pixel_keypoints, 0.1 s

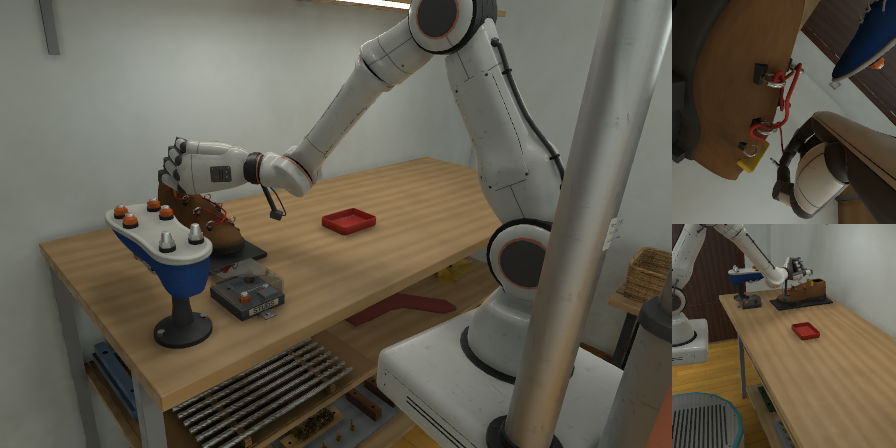R -352 -137 1012, -69 -35 64, -73 30 -62, 0, tips 25 56 155, 27 75 157, 9 64 89, -15 61 80, -31 59 72. Base. Camera 445, 4 -93 -37

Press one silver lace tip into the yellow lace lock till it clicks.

R368431500345406500337409500t501508496i501492495m500500500r500500500l501500500 B500500500
